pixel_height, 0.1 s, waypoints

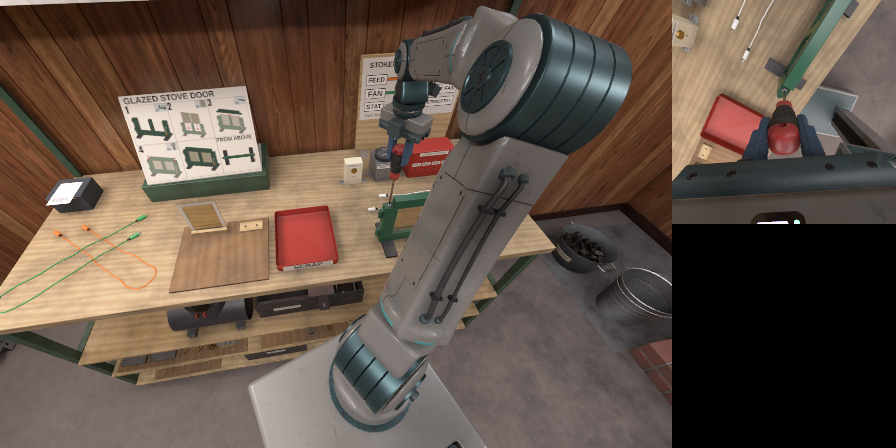R 158 426 579, 1 100 -1, 72 -1 -69, 31. Base. Head -28 50. Camera 777, 0 77 64, 100 0 0

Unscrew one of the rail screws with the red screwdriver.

R397158345500439501490 B500500500 E502500
